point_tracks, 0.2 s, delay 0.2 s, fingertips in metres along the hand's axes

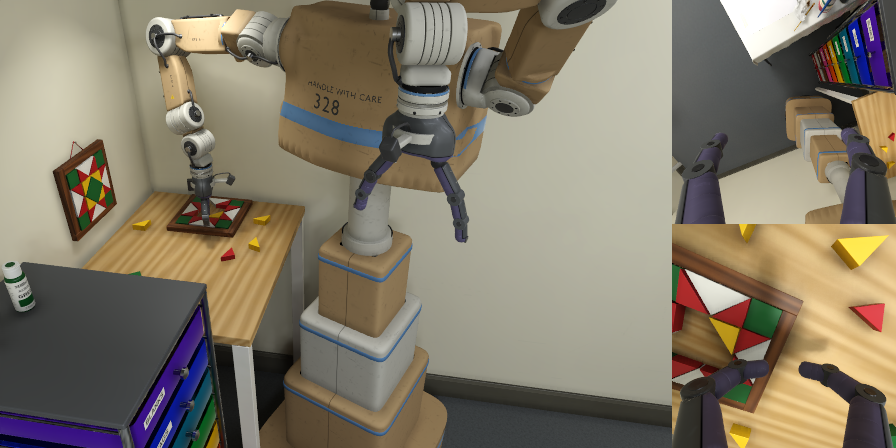R -366 -9 1487, -3 85 53, 20 52 -83, 30, tips 0 -23 130, 0 23 131. L 99 -11 704, -2 85 53, -86 -29 43, 126, tips 0 75 146, 0 -74 147. Base. Camera 840, 3 -85 -53
0: (202.0, 182.1, 1.423)
1: (206.3, 215.2, 1.507)
2: (206.2, 224.3, 1.466)
3 thumb: (0.000, -0.023, 0.130)
4 index: (0.000, 0.023, 0.131)
10: (417.8, 131.0, 0.641)
11: (360.6, 200.2, 0.735)
12: (460.2, 231.0, 0.673)
13 thumb: (0.000, 0.075, 0.146)
14 index: (0.000, -0.074, 0.147)
base: (0.000, 0.000, 0.000)

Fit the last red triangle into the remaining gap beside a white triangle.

0: (216.1, 199.3, 1.359)
1: (214.1, 234.5, 1.436)
2: (226.4, 241.1, 1.410)
10: (417.8, 131.0, 0.641)
11: (360.6, 200.2, 0.735)
12: (460.3, 230.9, 0.673)
